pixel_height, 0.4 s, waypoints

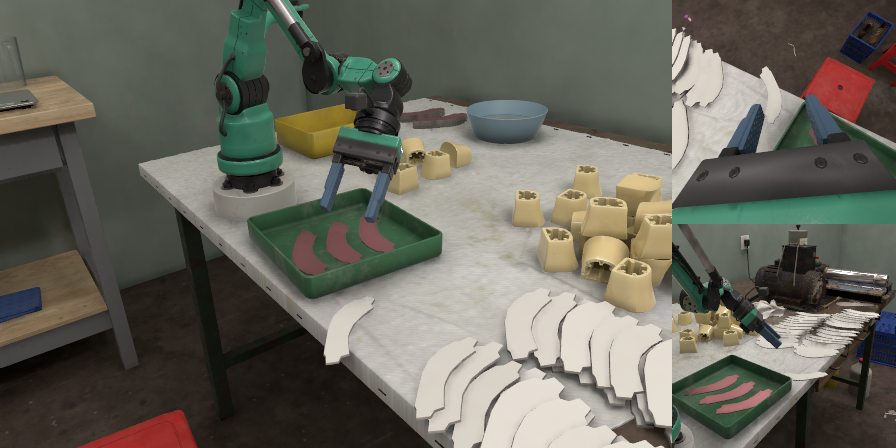R 0 265 607, -36 69 -63, -92 -14 37, 46. Camera 384, -3 43 90, 100 6 0

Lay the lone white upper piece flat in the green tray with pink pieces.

R340289046495503485500
